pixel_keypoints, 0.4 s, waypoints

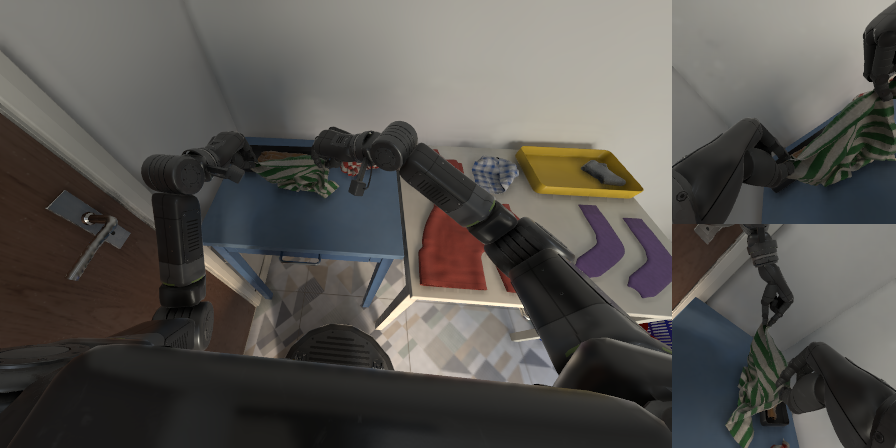R -37 -156 589, -26 15 95, -85 -51 -15, 0, tips 11 43 122, 18 50 123, 6 45 63, -10 43 56, -22 41 51. L -224 -168 598, 18 11 98, -15 99 -8, 0, tips 15 -38 125, 17 -52 126, 6 -45 63, -10 -43 56, -22 -42 51. Base. Head 5 55. Camera 1373, 0 -54 -84

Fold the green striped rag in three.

R494407511487439509481433510t506511496i500491496m500500500r500500500l500500500 L386402513415436509416426511t505462479i508537477m500500500r500500500l501501501
